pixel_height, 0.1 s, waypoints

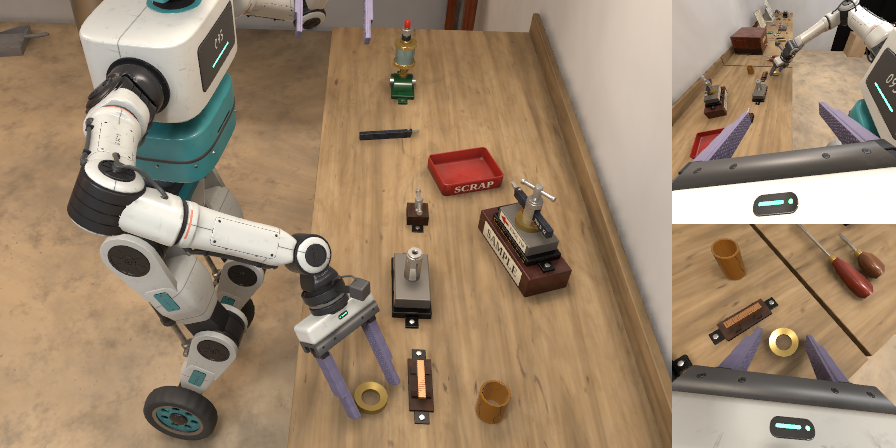R 65 958 615, 41 81 -43, -73 0 -69, 80. L 0 675 1274, 0 46 -89, -99 -13 -7, 128. Base. Camera 979, 1 69 73, 100 -1 0

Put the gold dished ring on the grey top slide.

R371392021499500500460
